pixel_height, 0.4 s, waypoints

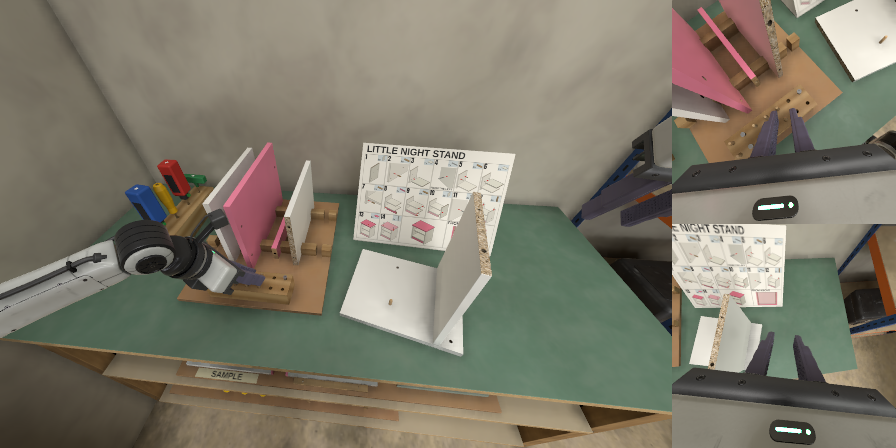R 400 233 270, 18 88 45, 94 -2 -34, 36. L -193 487 334, 30 87 40, 80 0 -59, 22. Base. Head 6 43. Camera 590, 0 69 73, 100 0 0

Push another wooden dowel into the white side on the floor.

R610212357500500500500 L256281080 B500500500 E499500
